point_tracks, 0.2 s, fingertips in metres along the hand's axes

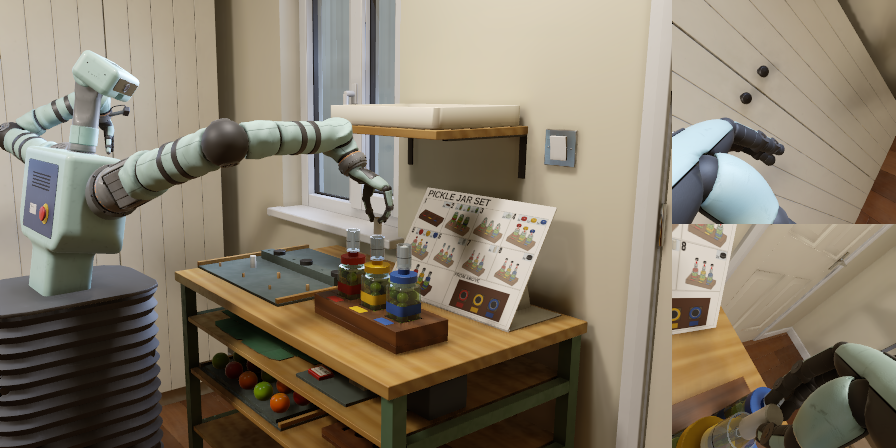R 91 -14 1488, 3 98 17, 82 7 -57, 12, tips 13 27 104, 20 52 105, 5 51 105. L -724 -236 2160, 1 98 19, 26 18 -95, 81, tips 13 10 103, 18 -89 104, 3 -90 105. Base. Camera 525, -1 -98 -19
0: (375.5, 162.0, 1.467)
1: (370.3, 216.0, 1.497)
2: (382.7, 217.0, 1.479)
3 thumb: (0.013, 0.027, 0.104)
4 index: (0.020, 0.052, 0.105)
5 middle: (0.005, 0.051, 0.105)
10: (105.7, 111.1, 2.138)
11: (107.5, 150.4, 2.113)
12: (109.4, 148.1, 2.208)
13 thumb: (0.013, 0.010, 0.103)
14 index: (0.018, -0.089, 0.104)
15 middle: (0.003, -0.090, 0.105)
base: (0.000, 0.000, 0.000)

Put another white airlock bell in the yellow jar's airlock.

0: (374.5, 164.1, 1.470)
1: (372.4, 218.4, 1.495)
2: (380.1, 218.9, 1.484)
3 thumb: (0.013, 0.032, 0.103)
4 index: (0.020, 0.049, 0.104)
5 middle: (0.005, 0.049, 0.104)
10: (105.7, 111.1, 2.138)
11: (107.5, 150.4, 2.112)
12: (109.4, 148.0, 2.208)
